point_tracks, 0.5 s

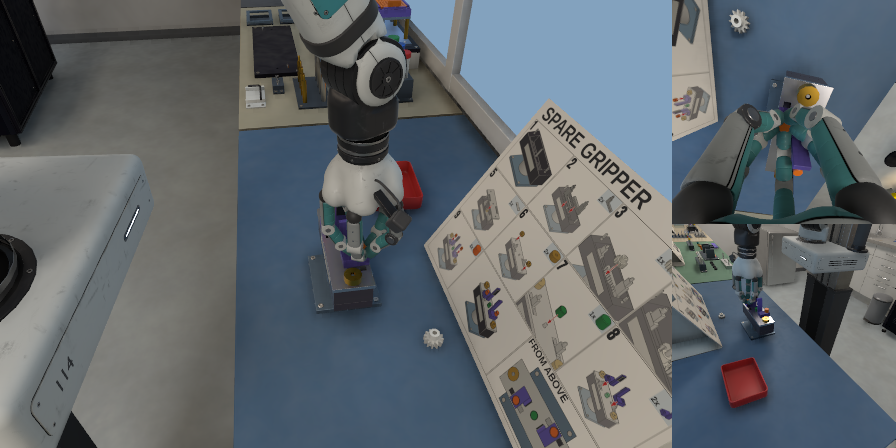R 37 30 641, 3 76 64, -83 -33 44, 10, tips 0 -12 146, 11 -4 146, 9 11 146, -8 11 147, -12 -4 147. Camera 548, 0 -77 -64
0: (361.9, 172.1, 0.564)
1: (371.2, 248.6, 0.635)
2: (352.4, 240.8, 0.648)
3: (0.000, -0.012, 0.146)
4: (0.011, -0.004, 0.146)
5: (0.009, 0.011, 0.146)
6: (-0.008, 0.011, 0.147)
7: (-0.012, -0.004, 0.147)

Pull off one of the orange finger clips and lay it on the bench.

0: (362.3, 159.0, 0.551)
1: (368.6, 237.2, 0.624)
2: (355.9, 232.2, 0.633)
3: (0.000, 0.004, 0.135)
4: (-0.012, 0.006, 0.129)
5: (-0.009, -0.010, 0.128)
6: (0.008, -0.011, 0.128)
7: (0.013, 0.006, 0.127)
